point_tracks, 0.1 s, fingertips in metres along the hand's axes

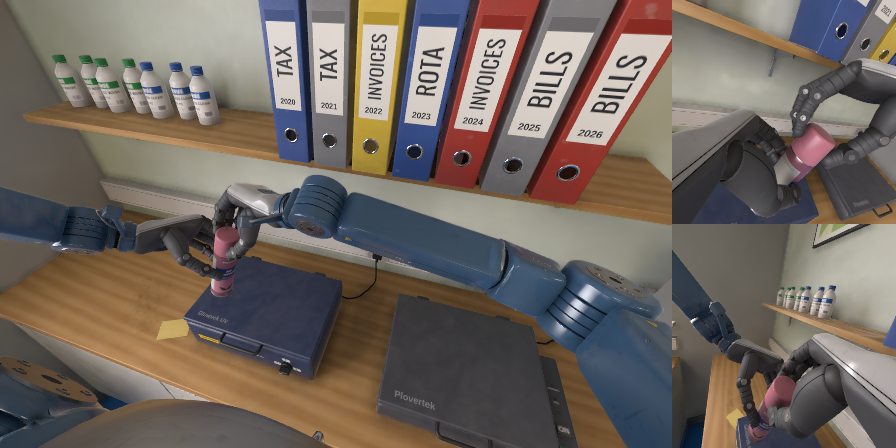R -239 34 643, -56 64 53, -48 -77 43, 44, tips 22 32 177, 30 97 179, 5 97 178, -17 90 173, -39 94 155. L -263 90 700, 75 64 18, -29 56 -78, 45, tips 21 -27 177, 29 -92 178, 5 -94 178, -18 -92 173, -39 -90 155. Head 24 39. Camera 923, 0 -77 -63
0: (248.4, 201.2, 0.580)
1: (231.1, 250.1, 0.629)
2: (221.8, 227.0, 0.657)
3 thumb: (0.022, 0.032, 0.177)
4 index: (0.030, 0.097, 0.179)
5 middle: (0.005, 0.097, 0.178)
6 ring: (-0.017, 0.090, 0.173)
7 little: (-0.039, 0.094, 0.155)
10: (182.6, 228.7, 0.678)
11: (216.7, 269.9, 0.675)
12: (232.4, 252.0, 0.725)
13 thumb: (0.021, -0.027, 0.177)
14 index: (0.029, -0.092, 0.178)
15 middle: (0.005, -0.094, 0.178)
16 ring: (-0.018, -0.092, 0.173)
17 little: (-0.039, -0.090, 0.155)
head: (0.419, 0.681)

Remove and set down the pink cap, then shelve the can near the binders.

0: (248.3, 200.2, 0.578)
1: (229.8, 246.3, 0.631)
2: (222.7, 228.6, 0.652)
3 thumb: (0.024, 0.068, 0.166)
4 index: (0.029, 0.075, 0.173)
5 middle: (0.006, 0.086, 0.174)
7 little: (-0.039, 0.093, 0.155)
10: (182.5, 228.7, 0.678)
11: (218.5, 267.7, 0.680)
12: (230.6, 254.0, 0.719)
13 thumb: (0.019, -0.065, 0.167)
14 index: (0.029, -0.072, 0.172)
15 middle: (0.006, -0.084, 0.174)
16 ring: (-0.017, -0.084, 0.170)
